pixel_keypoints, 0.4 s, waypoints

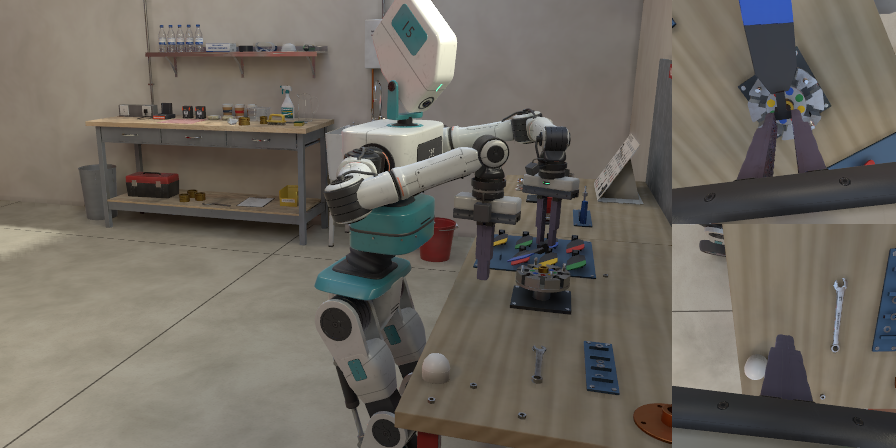R 310 104 1403, 0 97 26, 89 12 -45, 0. L 539 41 1707, 0 97 26, -73 -18 66, 20. Base. Camera 651, -1 -97 -26

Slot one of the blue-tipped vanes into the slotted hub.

R648490500638571501651573499 L702468500696535497702537503 B501500500
